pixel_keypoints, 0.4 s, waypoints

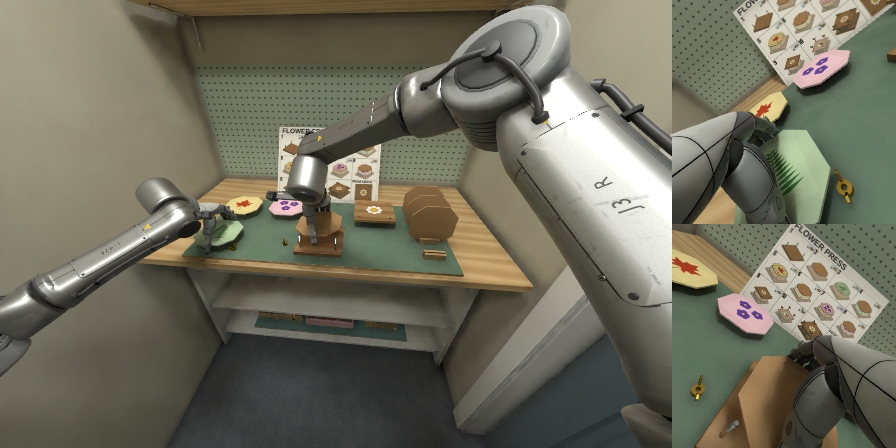R -61 5 678, 2 79 62, 10 -61 78, 104, tips 7 -22 127, 25 125 128, 7 124 129, -11 123 125. L -358 35 716, 1 77 63, -10 63 -77, 104, tips 7 22 128, 25 -124 128, 7 -124 128, -11 -126 123. Base. Head 1 34. Camera 455, 0 -83 -56

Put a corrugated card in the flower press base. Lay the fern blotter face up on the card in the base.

R477450502476523505482483503t500509503i500497501m500498499r500499501 L373468500377536500395497500t499495502i499505503m500502501r500500500 B500500500
